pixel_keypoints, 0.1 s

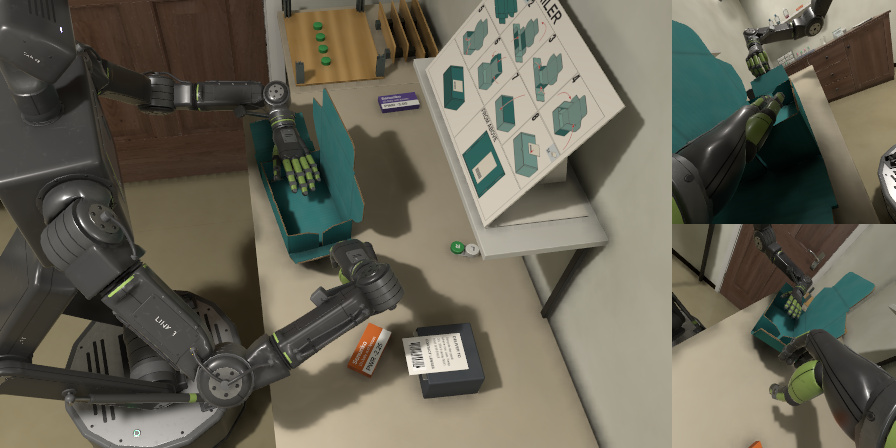R 12 103 1273, -9 43 90, -29 -87 39, 40, tips 15 19 125, 21 74 126, 4 74 125, -12 75 121, -27 77 109. L -123 -94 1538, -3 92 40, -39 -38 84, 30, tips 54 -104 75, 26 -143 97, 4 -153 102, -17 -145 97, -40 -123 85. Base. Camera 1184, 2 -60 -80

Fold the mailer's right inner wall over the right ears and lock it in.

R505524522504580520496538521t500500500i500500500m500500500r500500500l500500500 L449373504445438505452449501t501500500i500500500m500500499r500500500l500500500 B500500500
